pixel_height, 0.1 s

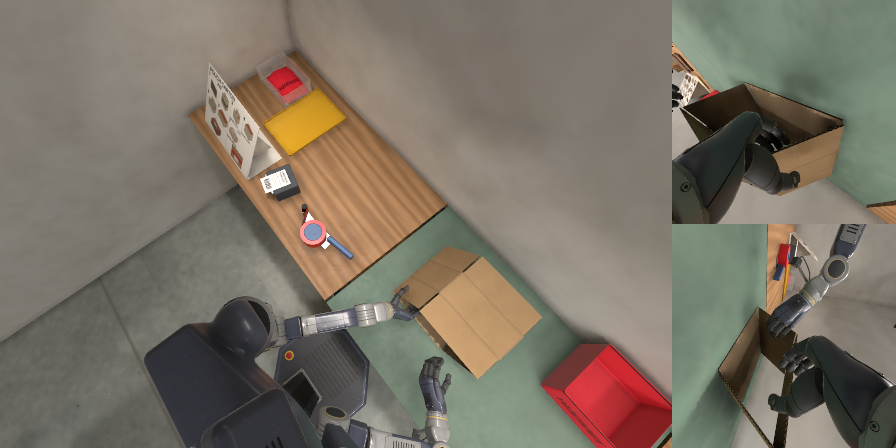R 295 1125 -106, 65 47 60, -61 -14 78, 44, tips 15 16 125, 21 74 125, 4 75 125, -12 75 122, -28 77 109. L 226 1179 134, 62 31 72, -52 -53 67, 42, tips 15 -14 124, 21 -71 126, 4 -71 125, -12 -72 122, -28 -72 109. Base. Camera 1266, -4 94 33, 100 4 0

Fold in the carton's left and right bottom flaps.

R440368141500500500484t501508499i500494499m500497500r500500500l500500500 L410295087500500500489t500492500i500505500m500504500r500504500l500503500 B500500500
